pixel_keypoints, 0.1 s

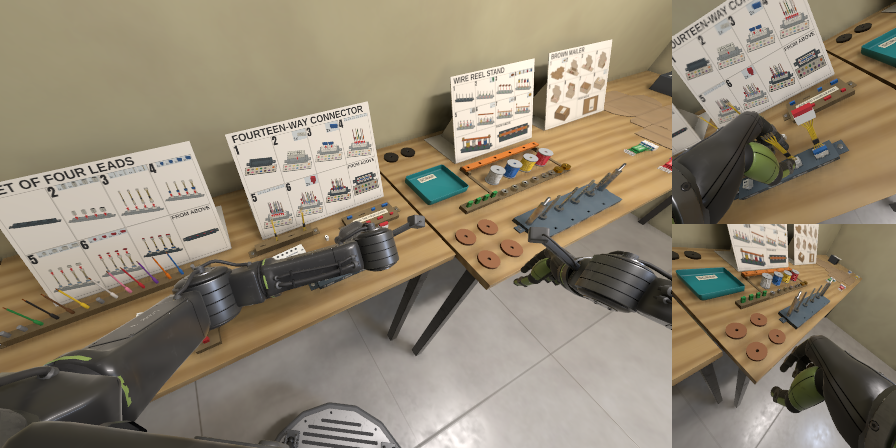R 413 112 591, -18 51 84, 69 -55 47, 14, tips 15 26 124, 16 67 125, 6 44 74, -10 40 66, -22 39 59. L 68 68 685, 17 54 82, 47 69 -55, 6, tips 15 -32 124, 15 -63 125, 7 -43 70, -10 -41 61, -22 -40 56. Base. Head 6 49. Camera 1427, 0 -66 -75

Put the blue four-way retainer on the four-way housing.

R735541500681583497688566503t500499500i500500500m500500500r500500500l500500500 L520501501529546497522531504t500501500i500499500m500500503r500500502l501500503 B500500500
